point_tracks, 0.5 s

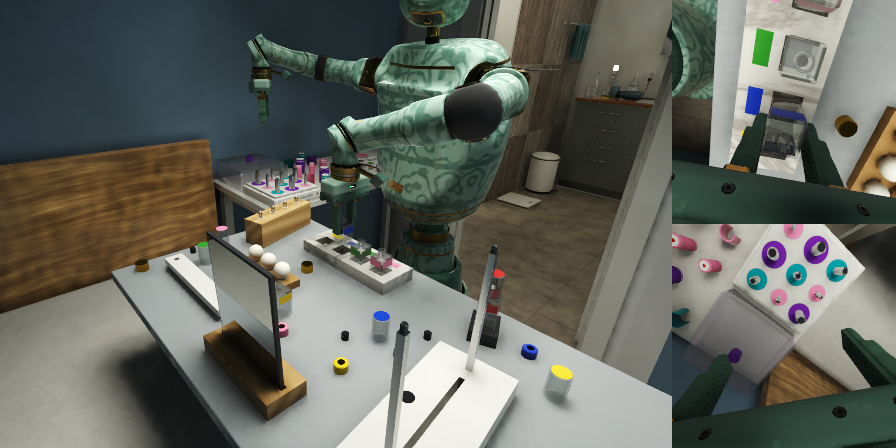R -245 -371 1362, -1 91 41, 8 41 -91, 110. L 18 7 935, -3 92 40, -74 25 -62, 34. Base. Camera 1275, 2 -91 -41
0: (261.4, 77.7, 1.313)
1: (265.1, 112.0, 1.421)
2: (261.9, 118.0, 1.303)
10: (344.5, 176.8, 0.887)
11: (334.2, 228.8, 0.919)
12: (350.9, 223.0, 0.952)
base: (0.000, 0.000, 0.000)

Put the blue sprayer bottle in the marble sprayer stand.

10: (344.0, 179.1, 0.888)
11: (335.2, 230.4, 0.922)
12: (348.9, 225.6, 0.950)
